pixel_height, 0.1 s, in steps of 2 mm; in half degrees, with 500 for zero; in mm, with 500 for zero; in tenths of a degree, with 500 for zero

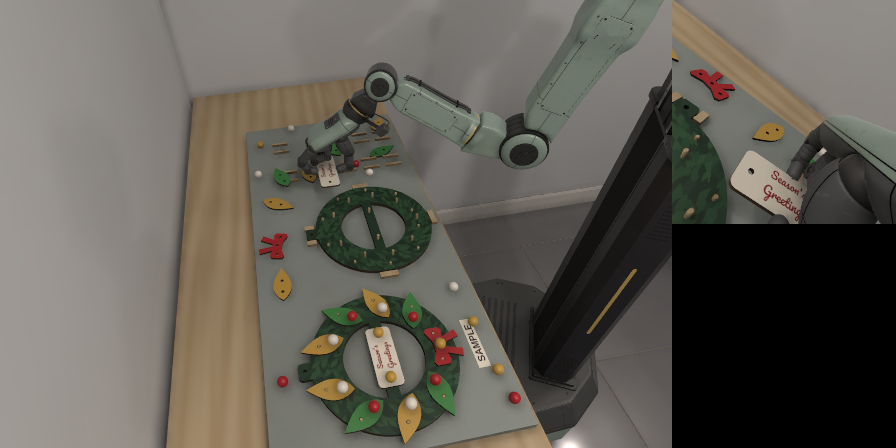R -45 711 860, -4 100 1, -99 -4 -13, 25, tips 22 26 129, 23 86 130, 8 54 76, -14 52 68. Base. Camera 1636, -2 72 69, 100 3 0

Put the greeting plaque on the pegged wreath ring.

R339183461499499499485t500504499i501495499m500499501r500499501 B500500500
